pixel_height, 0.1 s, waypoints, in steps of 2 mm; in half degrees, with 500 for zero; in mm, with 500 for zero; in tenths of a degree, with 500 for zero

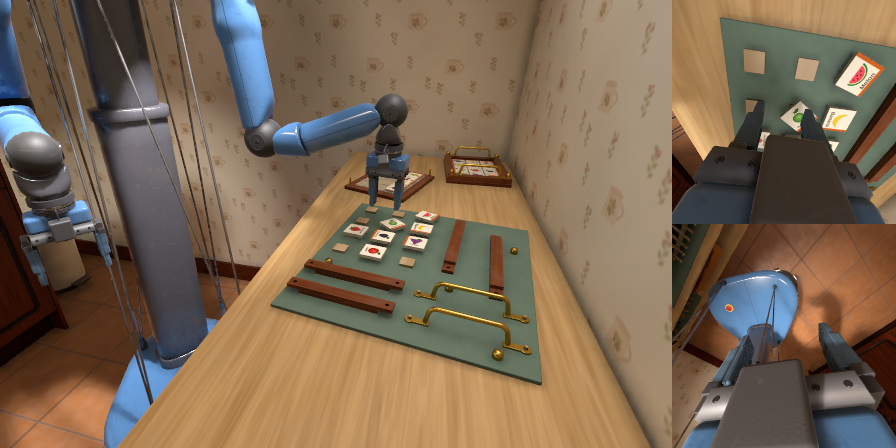R -500 397 606, 0 100 0, -77 0 -63, 94. L 126 368 866, 0 100 1, 90 0 -43, 53. Base. Camera 1233, 0 44 90, 100 0 0

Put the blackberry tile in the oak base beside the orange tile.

R075266418 L384210432500506500500 B500500500
